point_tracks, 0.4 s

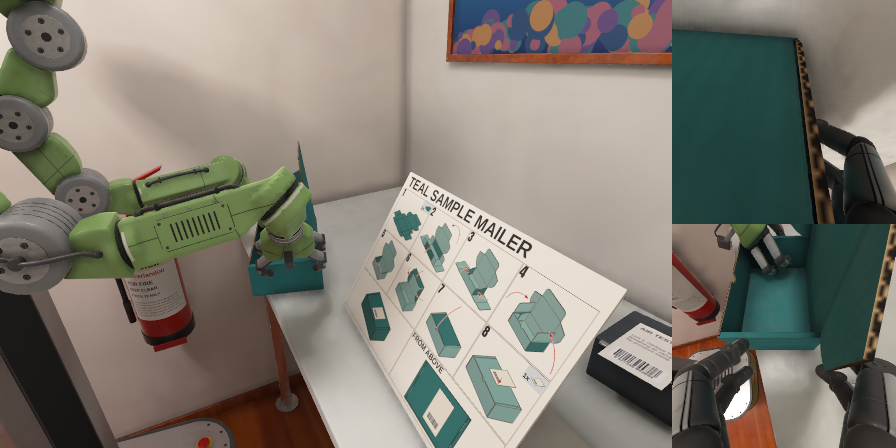R -88 75 777, -3 43 90, 99 -11 8, 82, tips 18 -46 147, 18 52 146, -18 46 147, -18 -46 146. L -110 41 1060, 63 66 40, -13 -41 90, 5, tips 19 9 128, 18 -12 126, -18 -13 128, -18 8 129. Base. Camera 490, -7 -91 -42
0: (286.1, 236.0, 0.669)
1: (265.8, 263.1, 0.773)
2: (316.7, 257.1, 0.781)
3: (0.018, -0.046, 0.147)
4: (0.018, 0.052, 0.146)
5: (-0.018, 0.046, 0.147)
6: (-0.018, -0.046, 0.146)
10: (264.2, 208.2, 1.012)
11: (294.9, 235.9, 1.071)
12: (295.2, 240.0, 1.048)
13: (0.019, 0.009, 0.128)
14: (0.018, -0.012, 0.126)
15: (-0.018, -0.013, 0.128)
16: (-0.018, 0.008, 0.129)
base: (0.000, 0.000, 0.000)

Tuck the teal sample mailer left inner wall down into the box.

0: (273.4, 210.4, 0.693)
1: (260.5, 238.6, 0.799)
2: (302.7, 234.6, 0.803)
3: (0.018, -0.046, 0.146)
4: (0.018, 0.041, 0.147)
10: (264.1, 211.5, 1.014)
11: (295.2, 238.8, 1.071)
12: (295.6, 242.1, 1.053)
13: (0.019, 0.003, 0.123)
14: (0.018, -0.004, 0.122)
15: (-0.018, 0.002, 0.119)
16: (-0.018, -0.007, 0.118)
